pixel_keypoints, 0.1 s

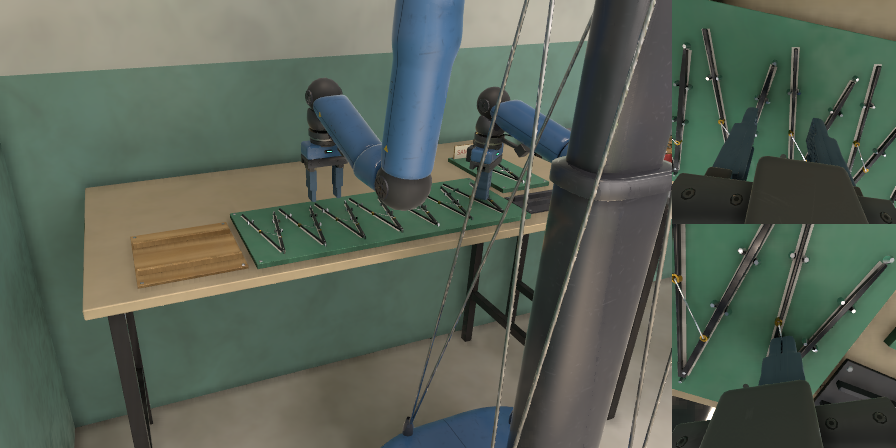R 360 -75 1393, -1 90 43, 54 -36 76, 0. L -26 -71 1295, 0 90 43, 93 -16 33, 50. Base. Camera 547, 0 -90 -43

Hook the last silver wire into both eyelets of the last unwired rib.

R650384500642457496646450505 L487378500 B500500500
